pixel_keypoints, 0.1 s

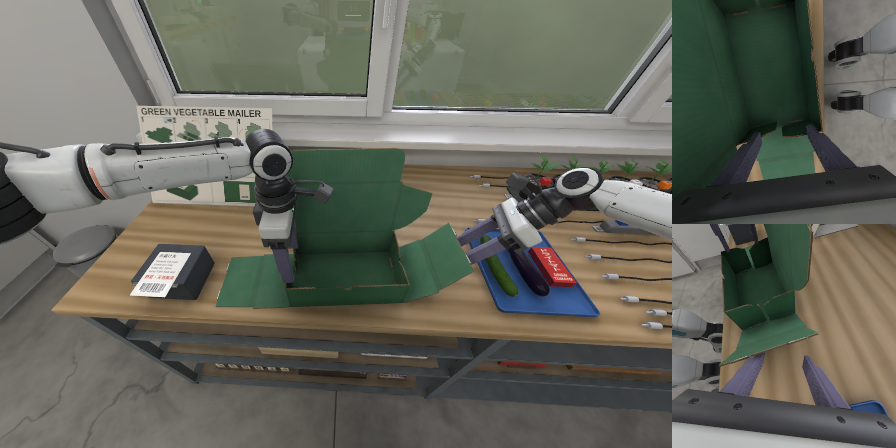R 288 73 596, -60 53 60, 36 -49 80, 70. L -103 80 551, 0 72 70, 2 70 -72, 83. Base. Head 0 45. Camera 539, 0 -71 -71

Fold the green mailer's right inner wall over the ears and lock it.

R658490460609545486615531448 L446500517451587510456529518 B500500500 E501500
